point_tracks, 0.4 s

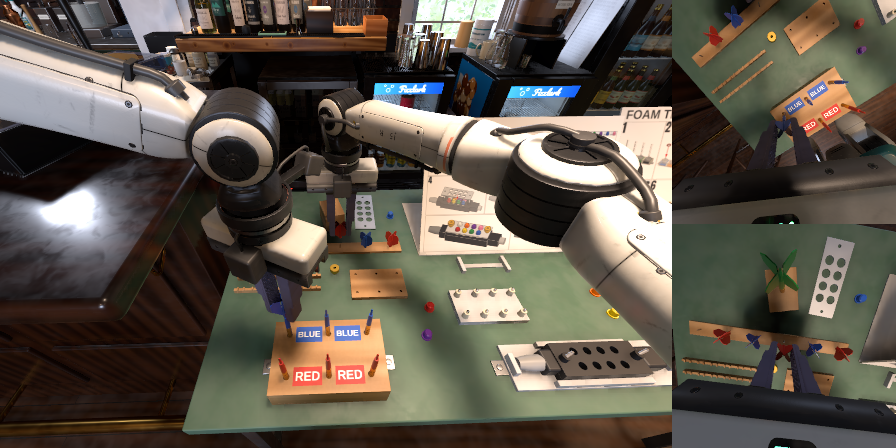R 10 11 612, 0 72 70, 100 -2 3, 24. L -76 119 396, 0 72 69, 91 29 -31, 24. Base. Camera 1351, 0 -72 -69
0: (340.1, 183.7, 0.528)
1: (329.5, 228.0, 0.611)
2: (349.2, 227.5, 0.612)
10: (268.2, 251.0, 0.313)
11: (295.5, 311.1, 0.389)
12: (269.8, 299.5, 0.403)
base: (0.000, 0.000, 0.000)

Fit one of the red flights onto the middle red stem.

0: (340.1, 183.6, 0.528)
1: (334.8, 227.8, 0.611)
2: (343.9, 227.6, 0.612)
10: (269.7, 254.4, 0.314)
11: (296.0, 320.1, 0.384)
12: (271.3, 296.1, 0.411)
